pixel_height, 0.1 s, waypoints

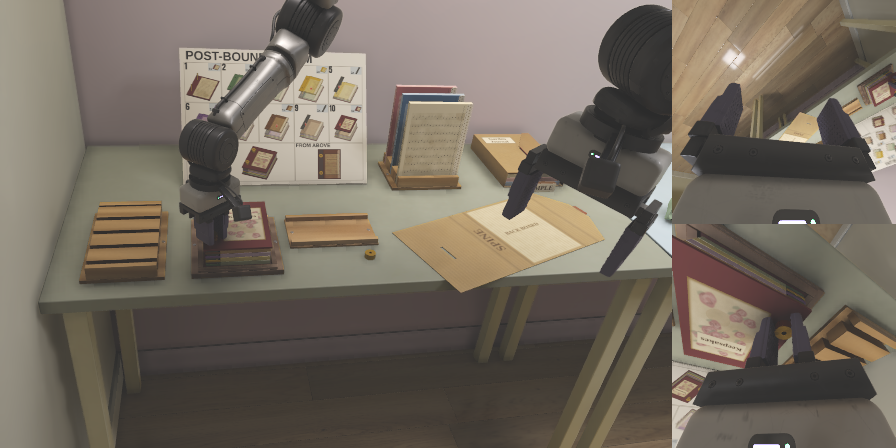R -167 624 900, 0 100 0, -63 0 -78, 20. L 251 304 488, -17 99 -2, -76 -12 64, 94. Base. Camera 693, 5 54 84, 100 -9 0

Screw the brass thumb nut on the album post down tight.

R211231070500582500494 L564229389 B500500500
